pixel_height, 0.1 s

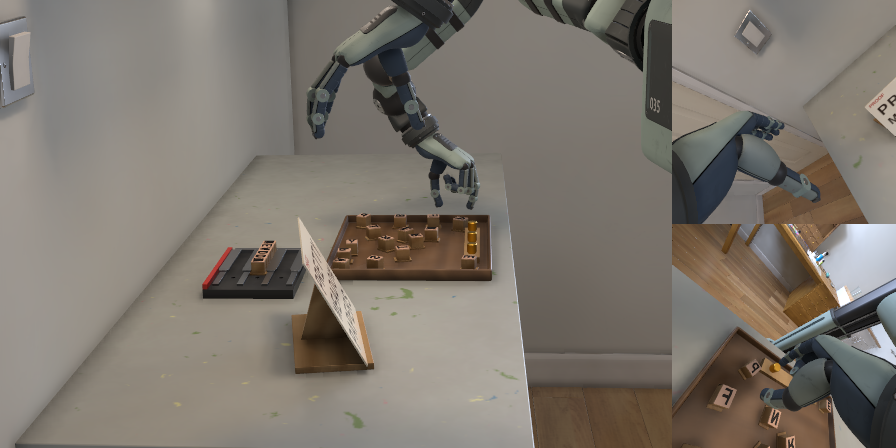R 178 479 1784, -1 100 -1, 93 0 -37, 25, tips 12 13 104, 13 65 106, 5 37 63, -8 34 55. L 24 211 1099, 0 100 0, 100 0 9, 81, tips 13 10 103, 18 -89 104, 3 -89 105, -11 -90 102. Base. Camera 540, -1 28 96, 100 4 0

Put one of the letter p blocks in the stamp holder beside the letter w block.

R462202056500518500499t500500500i499500500m500500499r500500500 L366122329500500500500 B500500500
